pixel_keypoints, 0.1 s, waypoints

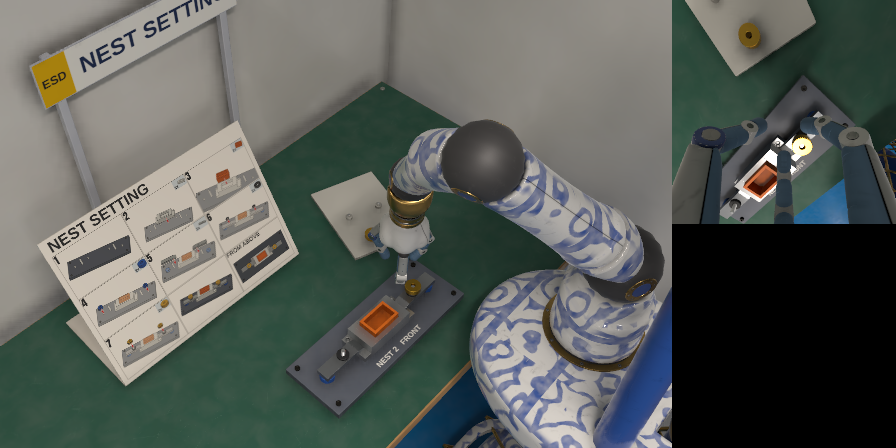R 118 69 1436, -1 56 83, 84 45 -30, 44, tips 0 -30 146, 26 15 146, -26 15 146. Base. Camera 1214, 0 -66 -75

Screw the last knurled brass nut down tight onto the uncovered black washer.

R554485505533524505563530517t500500500i500500500m500500500 B499501500
